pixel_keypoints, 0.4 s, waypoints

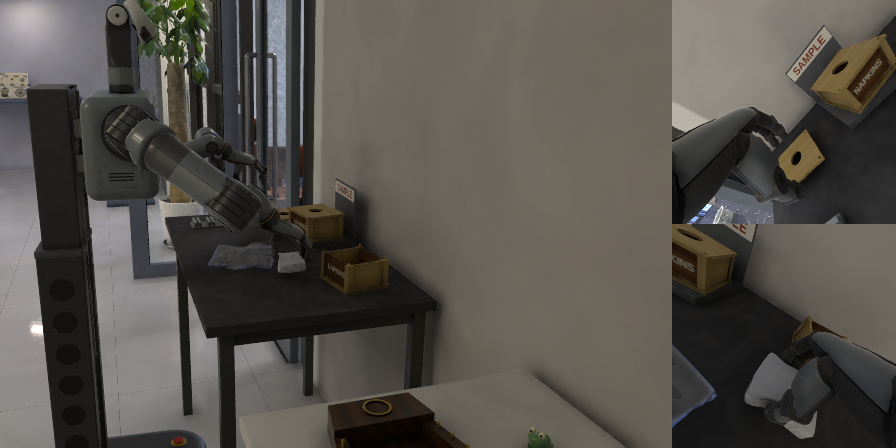R -130 96 1844, -1 91 41, 95 -12 29, 57, tips 17 10 124, 27 83 125, 6 84 125, -16 80 122. L -297 -143 2296, 17 85 51, -94 29 -18, 66, tips 16 -5 123, 27 -88 125, 6 -88 124, -16 -88 121. Base. Camera 1460, 2 -96 -26

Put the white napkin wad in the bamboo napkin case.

R459452488450513493473511482t500504500i500499500m500498500r501498500 L407392500402443500428432500t500500500i500500500m500500500r500500500 B500500500
